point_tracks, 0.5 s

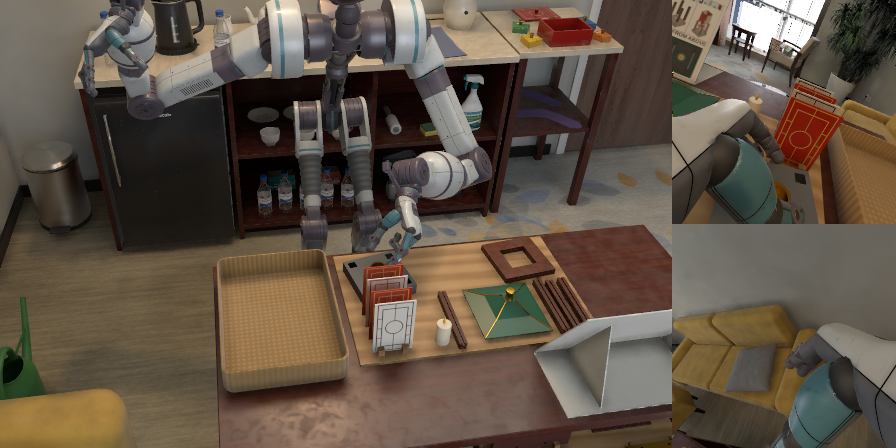R -566 -382 1735, 44 88 -19, -90 43 -10, 119, tips 21 -14 152, 30 130 154, 6 130 155. L 119 78 1763, -65 76 0, -58 -49 65, 35, tips 22 -21 153, 21 -99 155, 9 -55 83. Base. Camera 2015, 1 -79 -61
0: (98.1, 36.7, 1.758)
1: (140.4, 64.1, 1.742)
2: (90.3, 86.1, 1.728)
3: (0.021, -0.014, 0.152)
4: (0.030, 0.130, 0.154)
5: (0.006, 0.130, 0.155)
10: (410.1, 217.7, 1.763)
11: (374.1, 247.3, 1.781)
12: (387.1, 258.1, 1.745)
13: (0.022, -0.021, 0.153)
14: (0.021, -0.099, 0.155)
15: (0.009, -0.055, 0.083)
base: (0.000, 0.000, 0.000)

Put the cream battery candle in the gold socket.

0: (98.1, 36.7, 1.758)
1: (140.4, 64.2, 1.742)
2: (90.3, 86.1, 1.728)
10: (428.6, 195.8, 1.661)
11: (389.5, 225.9, 1.683)
12: (401.1, 236.6, 1.649)
13: (0.022, -0.023, 0.153)
14: (0.021, -0.094, 0.155)
15: (0.009, -0.054, 0.092)
